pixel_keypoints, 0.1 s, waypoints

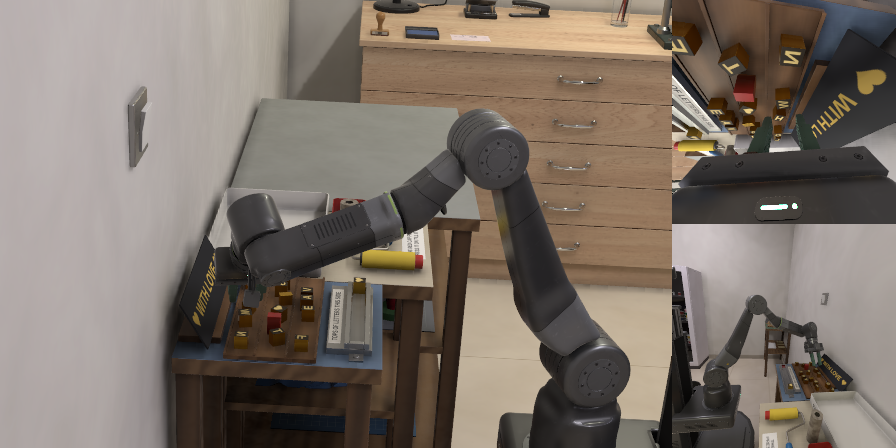R -150 116 1875, -13 52 84, -98 3 -18, 33. Base. Camera 1711, 4 -92 -39

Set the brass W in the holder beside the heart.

R414560503426612503394614503 B500501500
